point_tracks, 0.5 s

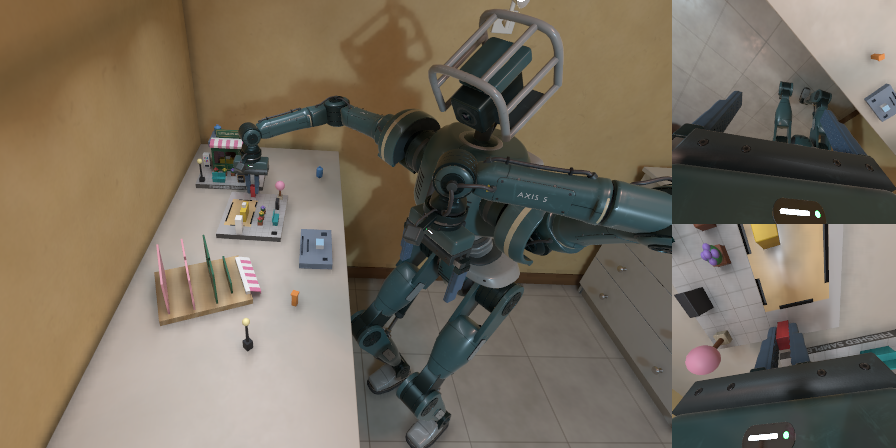R -289 -120 1447, -7 79 61, -100 -5 -4, 15. L 166 90 755, -8 79 60, -53 -54 65, 110. Base. Camera 1624, 7 -79 -60
0: (250.2, 157.9, 1.374)
1: (257.1, 188.8, 1.448)
2: (247.0, 188.2, 1.446)
10: (441.1, 219.5, 0.683)
11: (403.3, 251.2, 0.797)
12: (451.3, 295.8, 0.712)
base: (0.000, 0.000, 0.000)

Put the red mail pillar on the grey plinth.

0: (250.4, 160.5, 1.380)
1: (256.3, 191.0, 1.453)
2: (248.1, 190.5, 1.452)
10: (441.1, 219.5, 0.683)
11: (403.3, 251.2, 0.797)
12: (451.3, 295.8, 0.713)
